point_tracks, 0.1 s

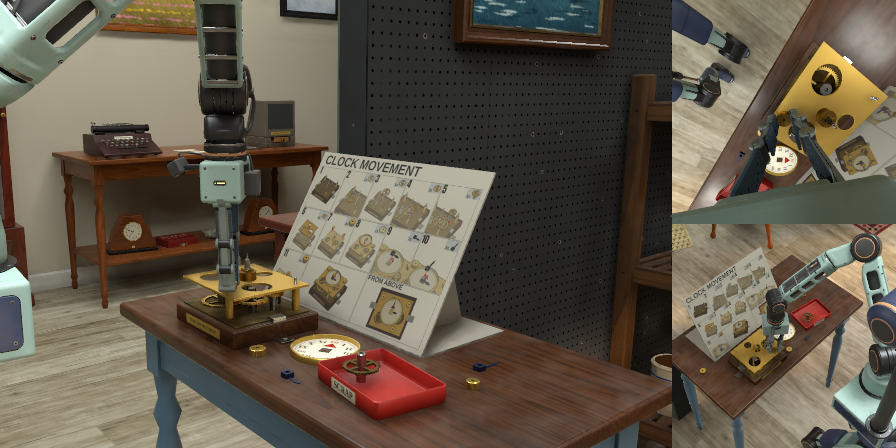R -167 80 1114, 0 98 20, 4 -20 98, 23. Base. Camera 395, 1 -98 -19
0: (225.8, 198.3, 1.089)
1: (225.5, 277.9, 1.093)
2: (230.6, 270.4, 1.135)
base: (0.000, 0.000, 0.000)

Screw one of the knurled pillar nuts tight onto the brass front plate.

0: (225.9, 198.9, 1.090)
1: (220.2, 277.7, 1.098)
2: (235.8, 271.9, 1.130)
